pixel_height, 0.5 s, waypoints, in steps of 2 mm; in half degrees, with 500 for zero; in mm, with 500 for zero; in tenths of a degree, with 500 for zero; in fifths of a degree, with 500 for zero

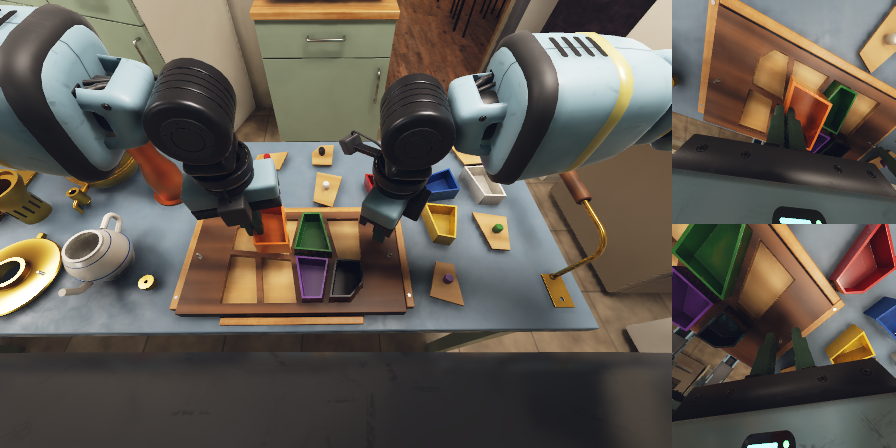R 81 379 223, 1 100 -1, 52 1 85, 22. L -132 359 215, 0 100 1, 98 0 21, 3. Base. Head 0 58. Camera 1197, 0 85 52, 100 0 0

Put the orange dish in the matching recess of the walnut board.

R435183409501576501500 L253266412500501500497 B500500500 E500500
